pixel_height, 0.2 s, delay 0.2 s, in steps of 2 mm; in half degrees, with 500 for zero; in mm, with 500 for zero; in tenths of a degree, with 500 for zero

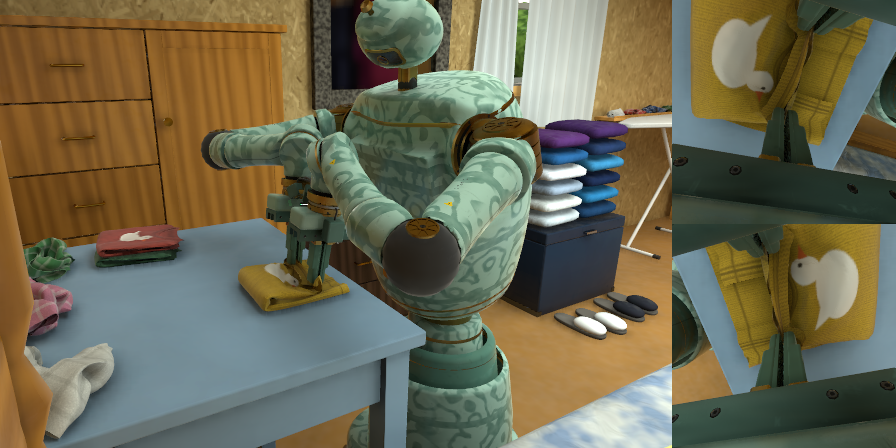R -83 347 900, -9 98 -15, -85 -15 -50, 3. L -39 348 815, -16 99 -2, 86 14 50, 3. Base. Camera 1204, 0 30 95, 100 1 0

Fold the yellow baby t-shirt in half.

R296258426500500500513 L319277425499500501513 B500500500
